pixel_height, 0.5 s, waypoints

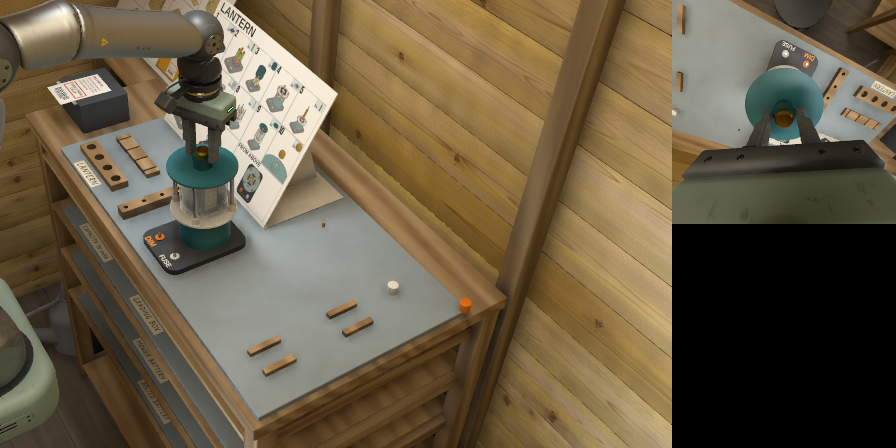R -160 881 1168, 0 100 0, -90 0 44, 36. Camera 1100, 5 66 75, 100 -8 0

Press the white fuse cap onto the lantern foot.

R206133257502500499496
